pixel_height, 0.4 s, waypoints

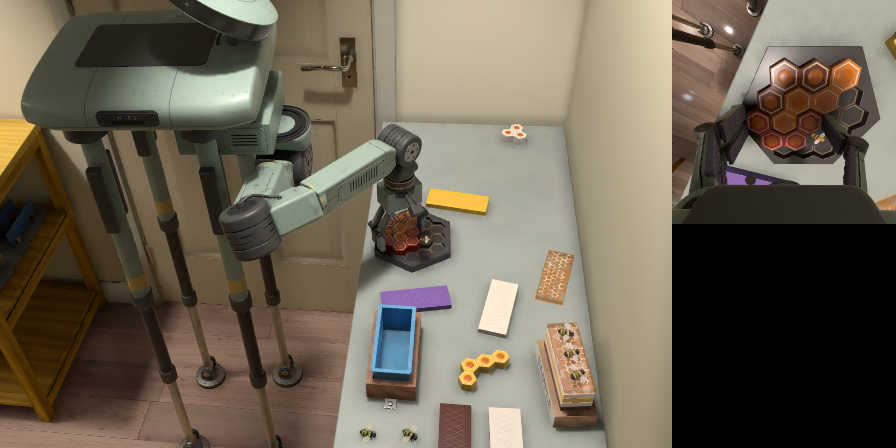R 70 1204 1264, 0 100 -1, 91 0 42, 93. Base. Camera 1242, -4 68 73, 100 6 0

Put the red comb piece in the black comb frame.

R399234037501500501510 B500500500
